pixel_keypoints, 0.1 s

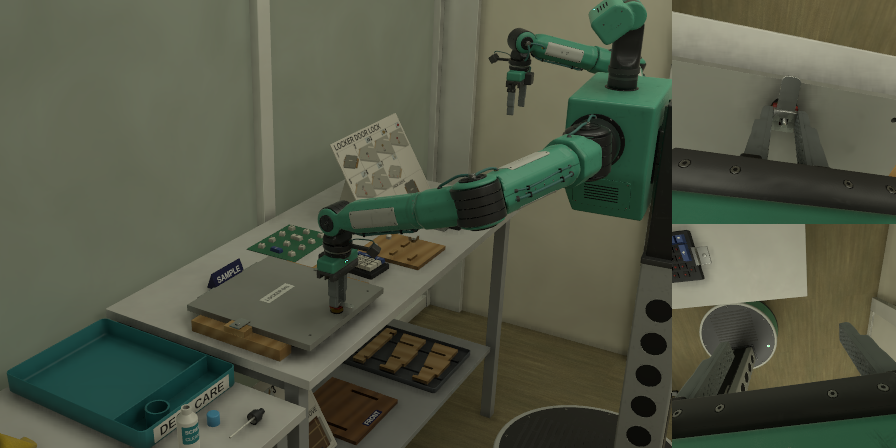R 570 -371 2716, -1 92 38, 46 -34 82, 110. L 4 179 2041, 0 92 39, -53 33 -78, 23. Base. Camera 1887, 0 -92 -38

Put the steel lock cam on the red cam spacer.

R681268500671331500683318500 L501543501497616503504607499 B500500500
